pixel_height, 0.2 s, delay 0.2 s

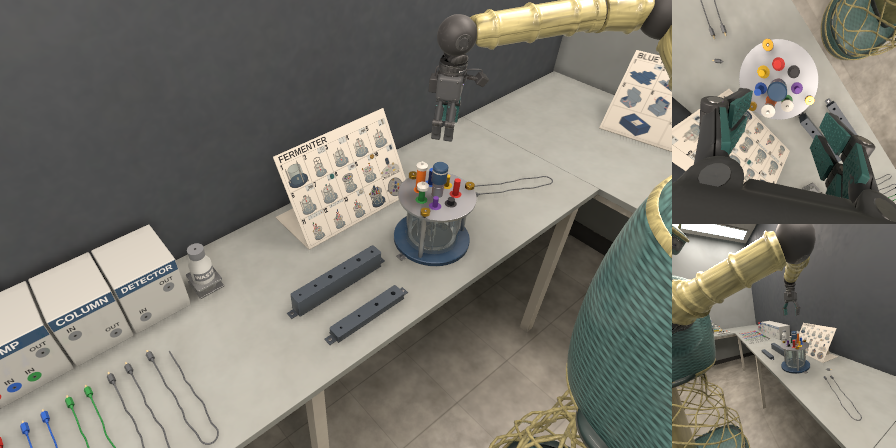R 253 699 1108, 0 100 0, -31 0 -95, 80. Base. Camera 1112, -2 68 73, 100 3 0

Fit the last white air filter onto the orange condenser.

R446123418499500499500 B500500500
